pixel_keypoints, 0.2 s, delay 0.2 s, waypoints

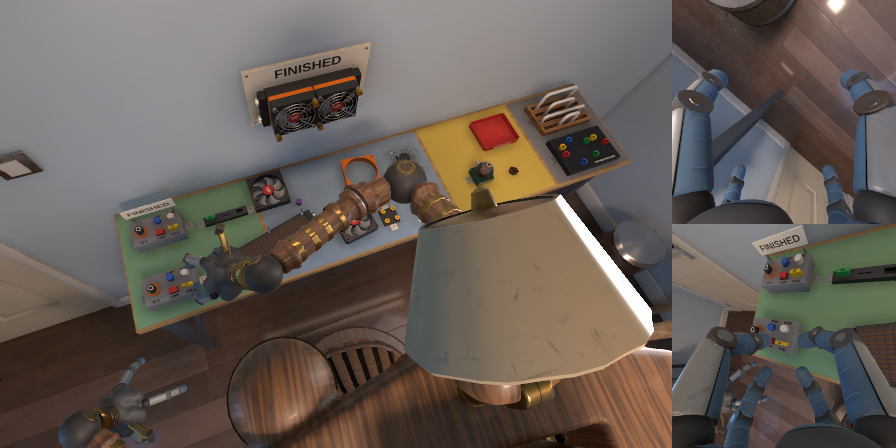R -346 127 1041, -68 7 73, 65 51 56, 59, tips 0 -39 179, 40 0 179, 0 39 179, -40 0 179. L -563 521 1170, 6 19 98, 27 94 -20, 195, tips 0 110 179, 110 0 179, 0 -110 179, -110 0 179. Base. Camera 2048, 7 -39 -92

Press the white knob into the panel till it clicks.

R399574483362561479389583486t500501500i500500500m500501500r500500500 L287776501318816501305705501 B500500500
